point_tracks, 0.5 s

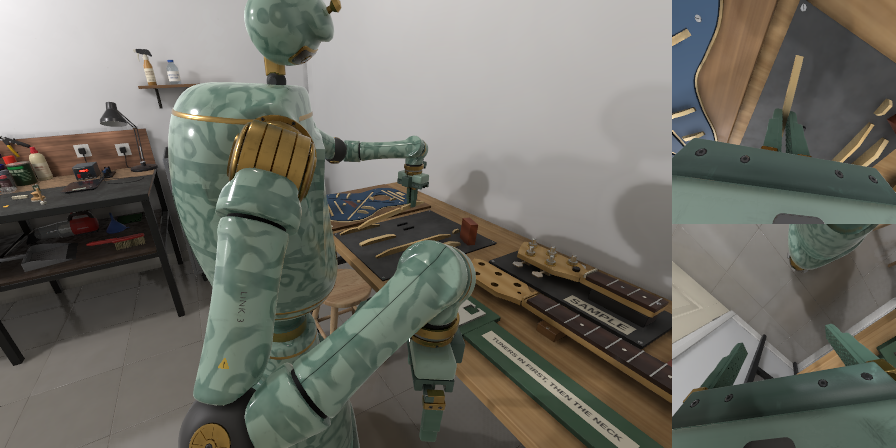R 127 249 462, 3 90 43, 8 -43 90, 110. L 290 -79 1187, 4 91 42, 62 31 -72, 7. Base. Camera 511, -4 -91 -42
0: (427.5, 329.0, 0.410)
1: (427.9, 435.1, 0.403)
2: (413.2, 354.3, 0.520)
10: (412.3, 171.9, 1.137)
11: (413.2, 203.3, 1.178)
12: (407.6, 201.5, 1.197)
base: (0.000, 0.000, 0.000)

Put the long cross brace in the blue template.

0: (427.5, 329.0, 0.410)
1: (427.9, 435.2, 0.403)
2: (413.2, 354.4, 0.520)
10: (392.7, 165.6, 1.230)
11: (393.6, 194.5, 1.275)
12: (389.4, 193.6, 1.287)
